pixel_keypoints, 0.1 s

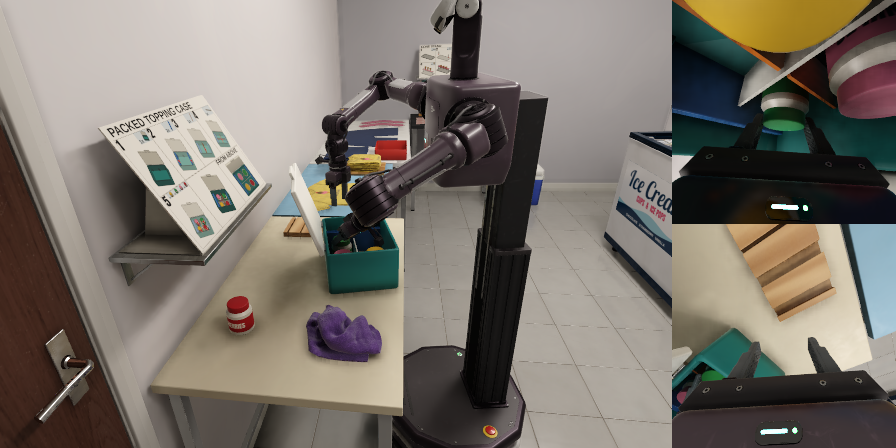R 14 -94 1540, 5 90 42, 52 -39 76, 68. L 21 51 1384, -45 44 77, -72 33 -61, 58. Base. Camera 736, -5 -90 -43

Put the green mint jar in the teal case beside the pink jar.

R501417500 L522498500495528497515514503 B500500500
